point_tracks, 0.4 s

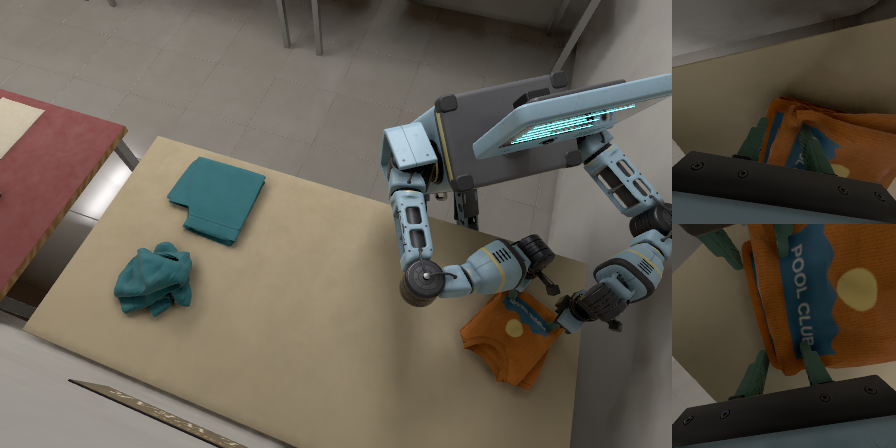R 534 192 1198, 15 58 80, -70 63 -32, 44. L 625 269 1157, -5 41 91, -69 64 -32, 44. Base. Camera 1239, -3 -45 -89
0: (525.8, 268.5, 1.102)
1: (522.7, 280.9, 1.208)
2: (510.5, 295.8, 1.188)
10: (580.0, 308.7, 1.047)
11: (548.9, 325.9, 1.146)
12: (560.6, 309.7, 1.167)
base: (0.000, 0.000, 0.000)

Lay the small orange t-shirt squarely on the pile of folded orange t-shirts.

0: (525.8, 268.4, 1.102)
1: (523.2, 280.3, 1.209)
2: (510.9, 295.3, 1.189)
10: (580.0, 308.7, 1.047)
11: (549.3, 325.3, 1.148)
12: (561.2, 309.0, 1.167)
